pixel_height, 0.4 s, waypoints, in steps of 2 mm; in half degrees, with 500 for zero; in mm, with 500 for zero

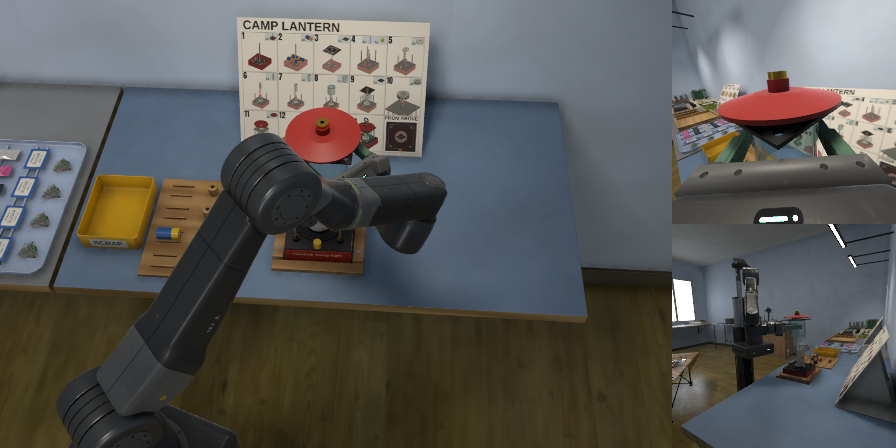R -46 1017 935, -63 0 78, 78 -1 63, 88. Camera 2067, -2 80 60, 100 3 0

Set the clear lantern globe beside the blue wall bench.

R410172520500539500490
